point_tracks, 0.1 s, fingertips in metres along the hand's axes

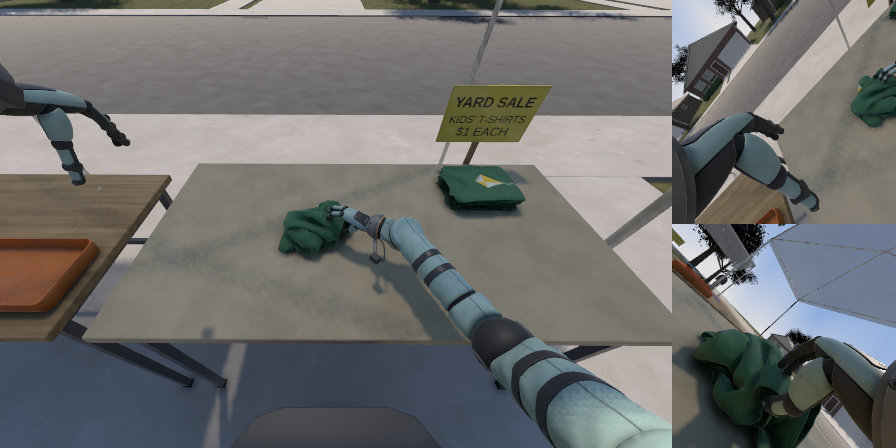R -1 1 713, -58 23 78, -62 -75 -24, 41, tips 12 12 104, 18 66 105, 4 66 105. L -345 -98 362, 0 67 74, 0 74 -67, 81, tips 13 10 103, 18 -89 104, 3 -90 105. Base. Head 0 41. Camera 587, 0 -68 -74
0: (362.3, 212.5, 0.619)
1: (341.1, 231.1, 0.721)
2: (328.1, 215.2, 0.706)
3 thumb: (0.012, 0.012, 0.104)
4 index: (0.018, 0.066, 0.105)
5 middle: (0.004, 0.066, 0.105)
10: (23.9, 61.6, 0.274)
11: (76.0, 177.2, 0.328)
12: (120.2, 138.7, 0.396)
13 thumb: (0.013, 0.010, 0.103)
14 index: (0.018, -0.089, 0.104)
15 middle: (0.003, -0.090, 0.105)
base: (0.000, 0.000, 0.000)
head: (-0.001, 0.722)

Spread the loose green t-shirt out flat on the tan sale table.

0: (362.7, 212.2, 0.620)
1: (341.5, 230.8, 0.721)
2: (328.4, 214.9, 0.707)
10: (24.0, 61.6, 0.274)
11: (76.0, 177.2, 0.328)
12: (120.2, 138.7, 0.396)
